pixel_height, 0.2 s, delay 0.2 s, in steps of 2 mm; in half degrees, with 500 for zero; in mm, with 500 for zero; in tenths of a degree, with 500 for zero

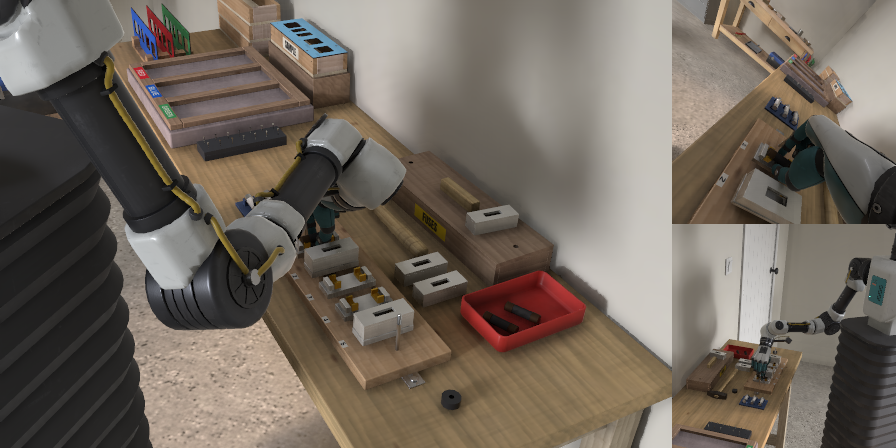R -21 660 969, -8 98 16, -44 -18 88, 6, tips 15 31 124, 16 59 126, 6 44 74, -10 40 66, -21 39 59. Base. Camera 1504, 1 55 83, 100 -1 0

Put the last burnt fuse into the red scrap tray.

R315224430500500500494t501515495i502486494m500500497r500500497l500500497 B500500500
